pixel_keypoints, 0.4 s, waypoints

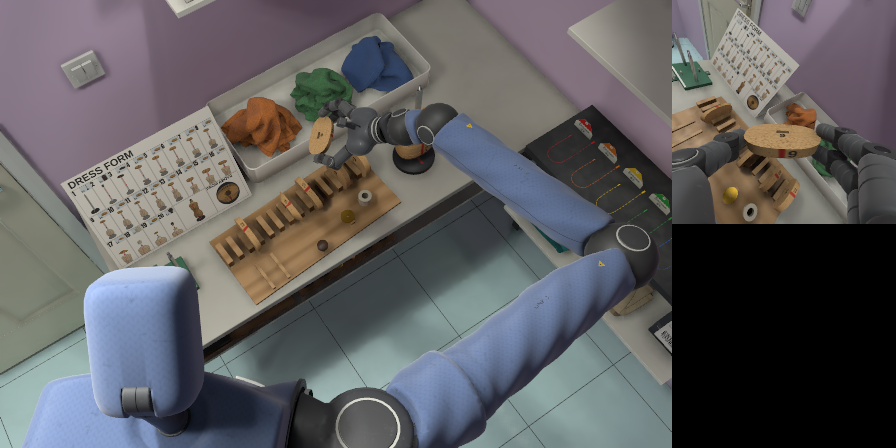R -25 -214 1605, -65 -4 76, 20 -97 12, 84, tips 0 -58 177, 15 51 178, -15 46 178. Base. Camera 1668, -5 -45 -89

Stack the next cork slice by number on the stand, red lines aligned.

R582328501534333491553287490t500506500i500494500m500496500 B500500500
